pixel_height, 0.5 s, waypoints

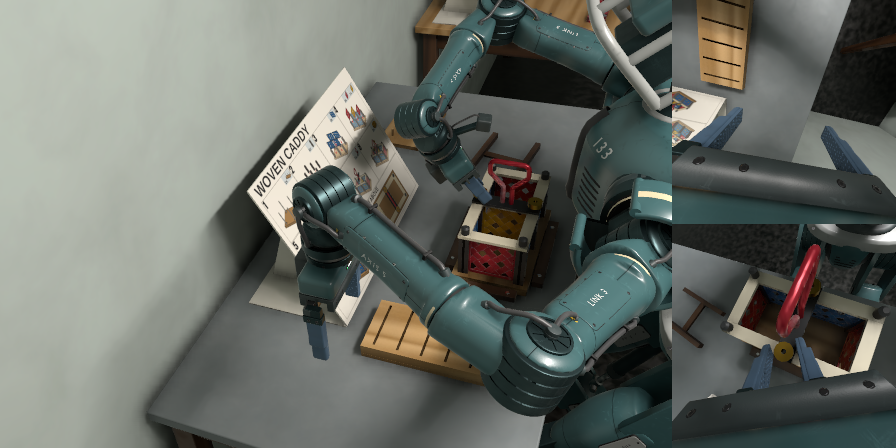R 200 827 1079, 55 83 11, 20 -1 -98, 33. L -54 739 696, 0 100 0, -36 0 -93, 110. Base. Camera 954, -5 63 77, 100 8 0

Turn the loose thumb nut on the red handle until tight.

R479189127500427501500 L336317214 B500500500
